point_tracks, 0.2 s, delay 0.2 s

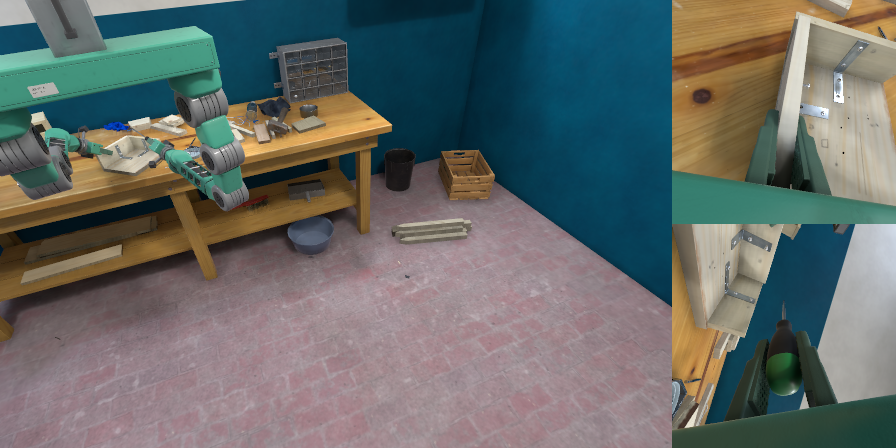R -829 -369 1577, -74 -46 48, -39 -30 -87, 27. L -1072 -337 1666, 28 2 96, 95 17 -28, 14. Base. Camera 1604, -5 -77 -64
0: (164.5, 150.7, 1.519)
1: (155.3, 143.6, 1.598)
2: (146.5, 138.4, 1.557)
10: (85.4, 146.3, 1.550)
11: (112.4, 152.5, 1.661)
12: (106.9, 151.7, 1.670)
base: (0.000, 0.000, 0.000)

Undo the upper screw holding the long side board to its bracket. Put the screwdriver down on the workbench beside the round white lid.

0: (164.6, 152.1, 1.514)
1: (154.1, 143.4, 1.584)
2: (151.4, 139.8, 1.568)
10: (86.2, 147.5, 1.552)
11: (112.1, 153.7, 1.664)
12: (108.8, 153.2, 1.670)
